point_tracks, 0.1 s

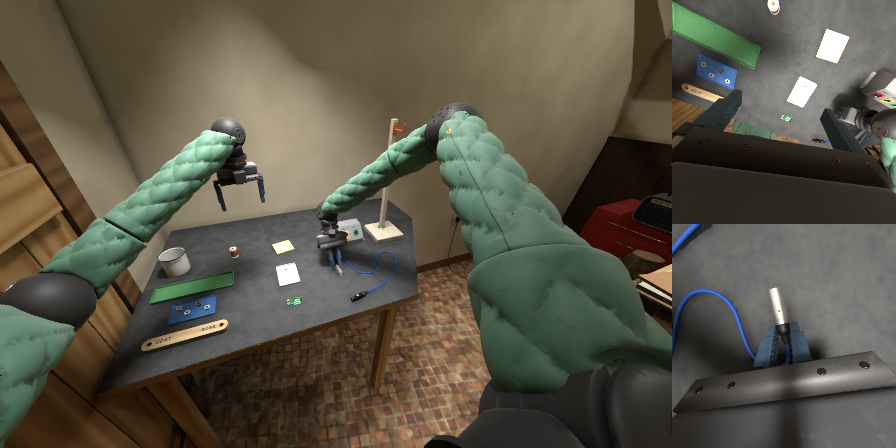R 0 157 914, 16 98 9, -93 18 -31, 18. L -297 -69 747, 0 86 51, 85 -26 45, 110. Camera 620, 0 -86 -51
0: (329.9, 232.9, 0.903)
1: (339.3, 261.6, 0.920)
2: (330.4, 263.8, 0.908)
10: (234.6, 164.7, 0.685)
11: (262.8, 197.2, 0.776)
12: (221.1, 206.2, 0.718)

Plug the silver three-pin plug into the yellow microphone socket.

0: (329.9, 232.9, 0.901)
1: (337.3, 262.1, 0.915)
2: (332.5, 263.3, 0.909)
10: (234.6, 164.8, 0.685)
11: (262.8, 197.2, 0.776)
12: (221.1, 206.2, 0.718)
